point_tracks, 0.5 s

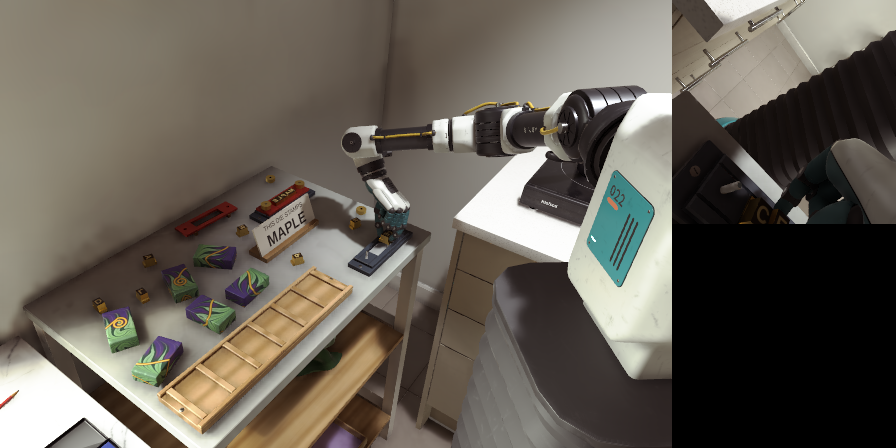R 119 24 1281, -18 91 38, 82 35 -45, 7, tips 17 32 124, 16 63 125, 6 45 62, -10 43 56, -22 42 51. Base. Camera 1654, 4 -82 -58
0: (396.8, 185.6, 1.236)
1: (380.6, 230.9, 1.287)
2: (390.3, 235.0, 1.275)
3: (0.017, 0.032, 0.124)
4: (0.016, 0.063, 0.125)
5: (0.006, 0.045, 0.062)
6: (-0.010, 0.043, 0.056)
7: (-0.022, 0.042, 0.051)
base: (0.000, 0.000, 0.000)

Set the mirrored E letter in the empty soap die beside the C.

0: (396.7, 187.9, 1.241)
1: (381.8, 233.4, 1.291)
2: (389.0, 236.4, 1.282)
3: (0.018, 0.046, 0.120)
4: (0.018, 0.048, 0.120)
7: (-0.021, 0.041, 0.051)
